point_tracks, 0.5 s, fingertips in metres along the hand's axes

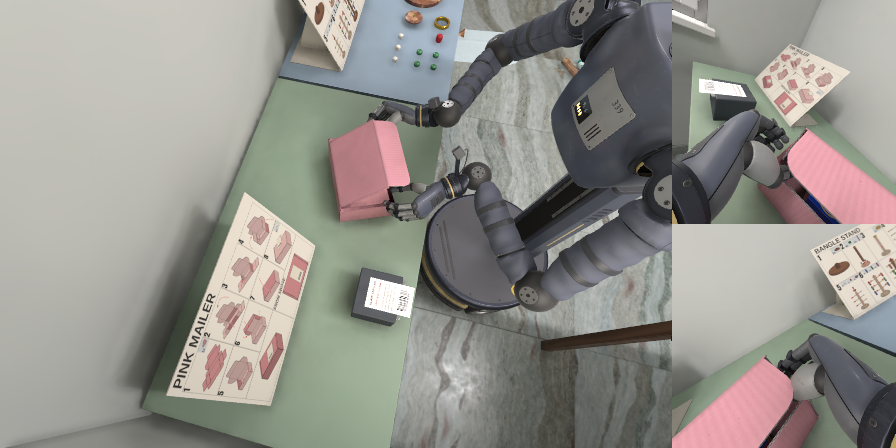R 100 -278 1056, -78 59 23, -55 -81 21, 0, tips 16 39 124, 22 54 127, 5 51 126, -12 44 119, -28 49 109. L 150 -73 969, -83 -13 54, 41 -80 44, 32, tips 15 -22 124, 19 -70 125, 4 -67 125, -12 -66 121, -28 -68 109. Base. Camera 973, 1 -39 -92
0: (402.3, 101.5, 1.029)
1: (370.9, 131.2, 1.054)
2: (367.0, 126.1, 1.058)
3 thumb: (0.016, 0.039, 0.124)
4 index: (0.022, 0.054, 0.127)
5 middle: (0.005, 0.051, 0.126)
6 ring: (-0.012, 0.044, 0.119)
7 little: (-0.028, 0.049, 0.109)
10: (433.9, 200.1, 0.904)
11: (393.6, 188.8, 0.980)
12: (387.1, 203.4, 0.957)
13 thumb: (0.015, -0.022, 0.124)
14 index: (0.019, -0.070, 0.125)
15 middle: (0.004, -0.067, 0.125)
16 ring: (-0.012, -0.066, 0.121)
17 little: (-0.028, -0.068, 0.109)
base: (0.000, 0.000, 0.000)

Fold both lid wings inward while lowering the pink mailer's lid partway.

0: (401.4, 103.2, 1.035)
1: (370.7, 133.3, 1.061)
2: (366.8, 128.3, 1.066)
3 thumb: (0.020, 0.075, 0.104)
4 index: (0.019, 0.028, 0.113)
5 middle: (0.005, 0.040, 0.120)
6 ring: (-0.012, 0.046, 0.121)
10: (448.5, 219.0, 0.848)
11: (407.2, 203.7, 0.934)
12: (397.6, 223.7, 0.904)
13 thumb: (0.015, -0.012, 0.124)
14 index: (0.021, -0.081, 0.125)
15 middle: (0.004, -0.080, 0.125)
16 ring: (-0.012, -0.079, 0.122)
17 little: (-0.028, -0.083, 0.109)
